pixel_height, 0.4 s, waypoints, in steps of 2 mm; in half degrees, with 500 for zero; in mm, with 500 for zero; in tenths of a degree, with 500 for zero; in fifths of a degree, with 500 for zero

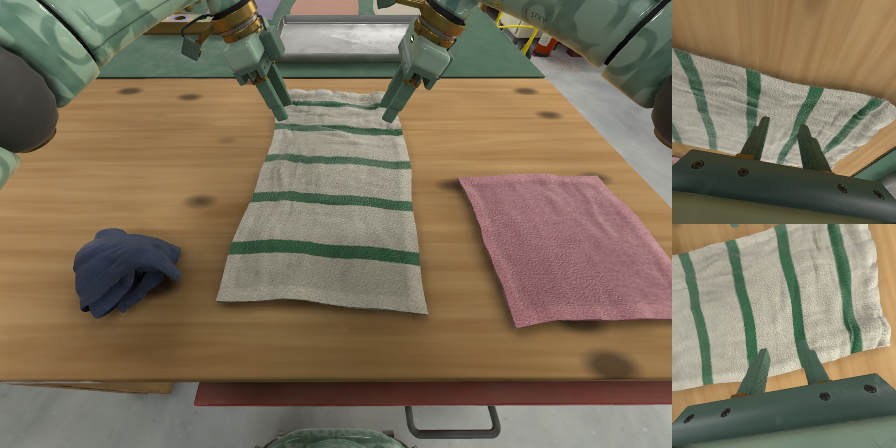R 97 265 452, -36 93 2, 5 0 100, 41. L -99 267 459, 33 94 -3, 5 1 100, 40. Base. Head 0 54. Camera 1146, 0 81 58, 100 0 0

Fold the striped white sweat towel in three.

R381129412500502500500 L289127410500502500500 B500500500 E500500
